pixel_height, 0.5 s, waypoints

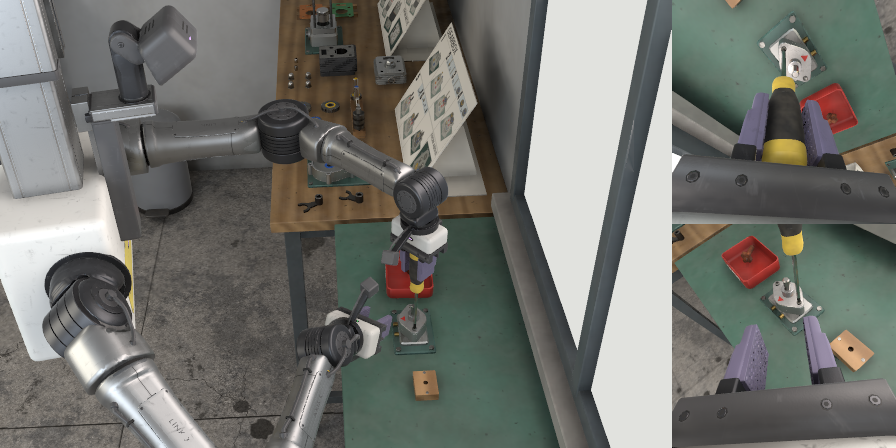R 28 1122 1120, 49 43 76, 84 -1 -54, 36. L 114 1076 1216, -1 100 0, -70 0 72, 29. Base. Camera 1280, -2 62 78, 100 4 0

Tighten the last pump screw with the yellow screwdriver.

R373321157 L419268201499611500471 B500501500
